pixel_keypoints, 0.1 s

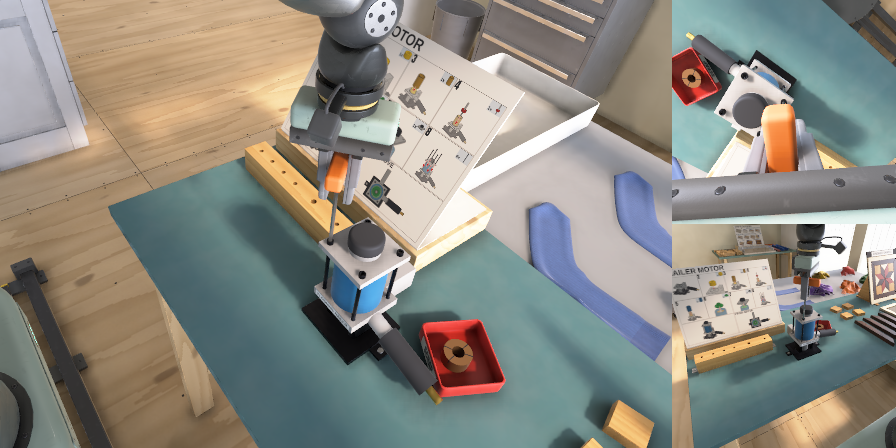R 1 -42 582, -9 70 71, -98 -20 7, 19. Camera 1474, 9 -70 -71

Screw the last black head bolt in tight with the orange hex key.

R511320502506454497494443505
